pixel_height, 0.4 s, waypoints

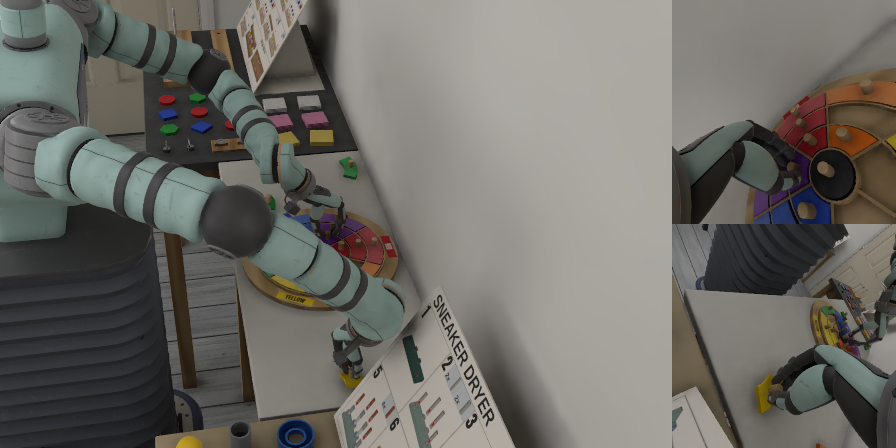R 55 1021 939, 17 98 -11, -50 19 84, 6, tips 13 30 105, 20 50 106, 6 48 105. L 10 1014 1305, 1 100 0, -93 1 -38, 16, tips 12 -25 105, 20 -53 105, 6 -53 105. Base. Camera 1051, 2 61 79, 100 -3 0

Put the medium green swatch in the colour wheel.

R348339073501523499494t500504499i500497499m500498499 L329211067500494500502t500501500i500498500m500499500 B500500500
